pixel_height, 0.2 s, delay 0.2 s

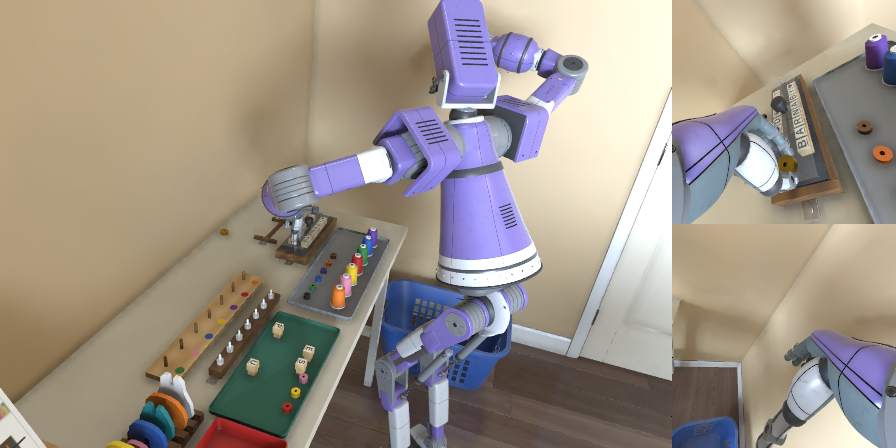R 421 452 1816, 0 100 0, -59 0 80, 96, tips 15 -12 123, 21 106 124, 4 106 125, -13 107 122. L -63 824 1375, 0 100 0, -8 0 -100, 20, tips 16 -29 124, 24 -63 126, 6 -64 125, -10 -41 58. Base. Camera 893, 4 48 87, 100 -8 0

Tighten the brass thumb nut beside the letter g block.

R443094441 L294237069500565500485t502481493i498511497m500508497r500498498
